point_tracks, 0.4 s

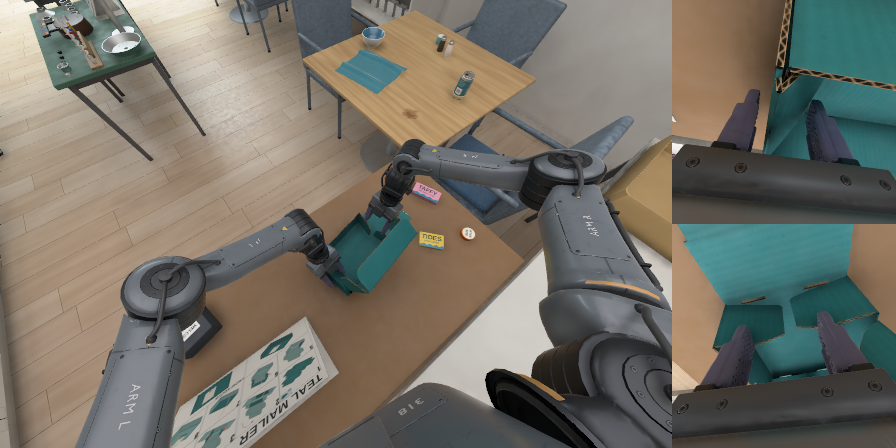R 143 -1 801, -19 61 77, 71 62 -32, 67. L -2 179 756, 38 67 64, 67 -68 30, 49. Base. Camera 807, 0 -42 -91
0: (387.4, 199.5, 0.709)
1: (365.7, 215.4, 0.815)
2: (384.5, 230.5, 0.787)
10: (319.4, 255.7, 0.679)
11: (341.3, 268.4, 0.767)
12: (327.4, 283.8, 0.746)
base: (0.000, 0.000, 0.000)

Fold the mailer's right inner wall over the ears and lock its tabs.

0: (387.3, 204.0, 0.718)
1: (366.0, 218.6, 0.825)
2: (384.5, 233.8, 0.798)
10: (318.3, 259.0, 0.689)
11: (340.3, 274.1, 0.768)
12: (329.1, 286.5, 0.750)
